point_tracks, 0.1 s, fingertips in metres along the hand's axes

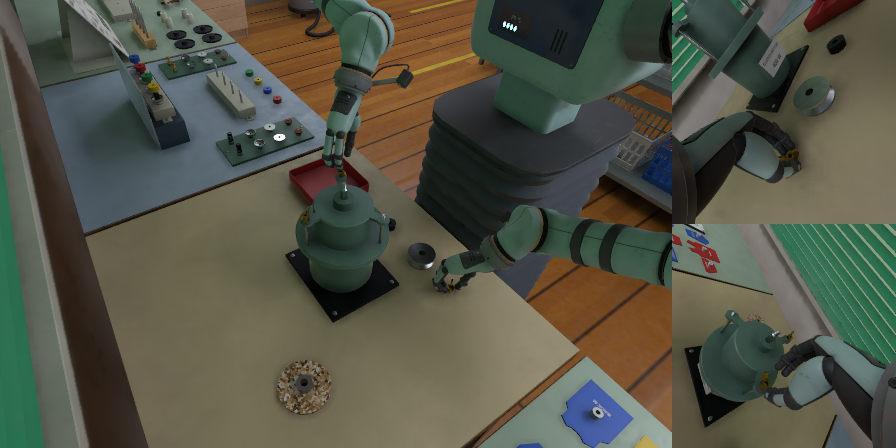R 11 -120 734, -1 69 73, -50 63 -60, 26, tips 13 20 104, 20 58 106, 5 59 105. L 230 123 817, -2 69 73, 100 -2 5, 15, tips 13 -25 104, 20 -52 105, 5 -53 105. Base. Camera 686, 2 -69 -73
0: (342.7, 95.1, 0.647)
1: (347.2, 149.7, 0.747)
2: (334.7, 163.1, 0.720)
3 thumb: (0.013, 0.020, 0.104)
4 index: (0.020, 0.058, 0.106)
5 middle: (0.005, 0.059, 0.105)
10: (465.3, 246.0, 0.729)
11: (458.9, 284.5, 0.817)
12: (441.7, 285.0, 0.816)
13 thumb: (0.013, -0.025, 0.104)
14 index: (0.020, -0.052, 0.105)
15 middle: (0.005, -0.053, 0.105)
base: (0.000, 0.000, 0.000)

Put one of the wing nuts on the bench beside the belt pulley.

0: (342.9, 95.0, 0.646)
1: (347.4, 149.6, 0.747)
2: (334.8, 163.1, 0.720)
3 thumb: (0.013, 0.021, 0.104)
4 index: (0.020, 0.057, 0.105)
5 middle: (0.005, 0.058, 0.105)
10: (465.4, 246.1, 0.729)
11: (463.1, 284.5, 0.818)
12: (437.6, 285.3, 0.815)
13 thumb: (0.013, -0.015, 0.104)
14 index: (0.020, -0.060, 0.105)
15 middle: (0.005, -0.060, 0.105)
